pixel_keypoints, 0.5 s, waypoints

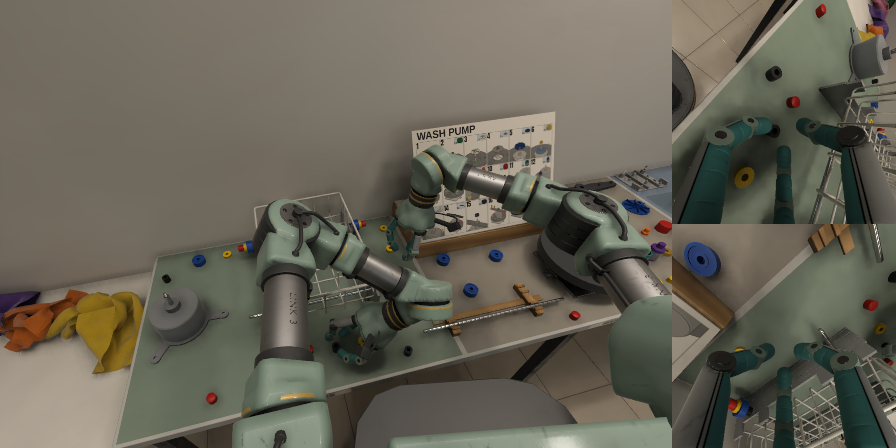R 175 65 812, -12 78 61, -81 27 -52, 26, tips 0 -21 147, 19 11 147, -18 11 147. L 7 255 694, -68 51 53, -73 -51 -44, 33, tips 0 25 147, 22 -12 146, -21 -13 146. Base. Camera 1571, -2 -72 -69

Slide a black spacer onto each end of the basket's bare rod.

R580480500573532500560541500t500500500i500500500m500500500 L538651525488671521508685524t500501500i500499500m500500500 B500500500
